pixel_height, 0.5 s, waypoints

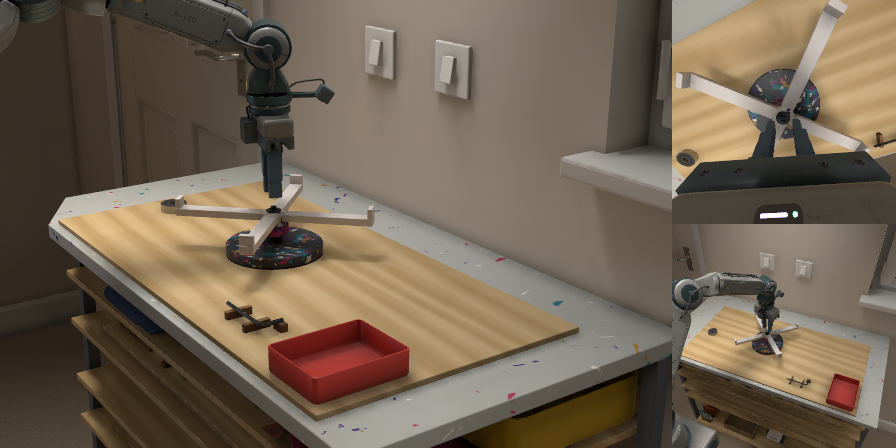R -103 481 1575, 1 100 1, 29 0 -96, 24. Camera 599, 0 33 95, 100 1 0

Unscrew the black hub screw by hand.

R272200095500500500495
